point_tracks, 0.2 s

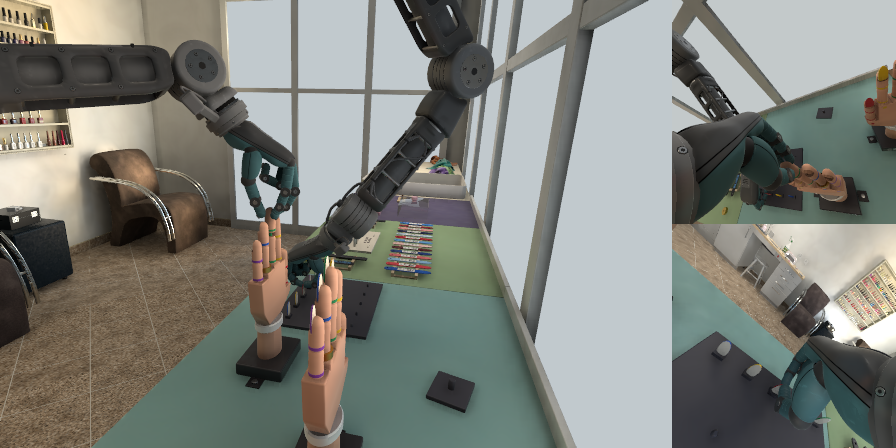R -76 146 906, -5 89 44, -95 -18 24, 0, tips 18 38 105, 19 51 107, 7 44 64, -10 42 57. L -104 -23 622, -5 95 30, -97 2 -24, 7, tips 15 -34 124, 24 -54 126, 6 -58 125, -10 -43 56. Camera 425, 2 -96 -28
0: (303.0, 240.9, 0.853)
1: (306.2, 287.3, 0.904)
2: (298.1, 285.5, 0.909)
3: (0.018, 0.038, 0.105)
4: (0.019, 0.051, 0.107)
5: (0.007, 0.044, 0.064)
6: (-0.010, 0.042, 0.057)
10: (269.2, 130.9, 0.586)
11: (260.4, 208.6, 0.619)
12: (277.7, 208.4, 0.626)
13: (0.015, -0.034, 0.124)
14: (0.024, -0.054, 0.126)
15: (0.006, -0.058, 0.125)
16: (-0.010, -0.043, 0.056)

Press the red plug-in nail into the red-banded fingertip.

0: (303.1, 240.8, 0.853)
1: (306.2, 287.3, 0.904)
2: (298.1, 285.4, 0.909)
3: (0.019, 0.044, 0.102)
4: (0.020, 0.046, 0.104)
5: (0.007, 0.045, 0.063)
6: (-0.010, 0.041, 0.056)
10: (268.6, 132.3, 0.586)
11: (261.9, 209.9, 0.620)
12: (274.7, 209.7, 0.624)
13: (0.015, -0.046, 0.120)
14: (0.023, -0.050, 0.124)
15: (0.006, -0.050, 0.121)
16: (-0.010, -0.042, 0.056)
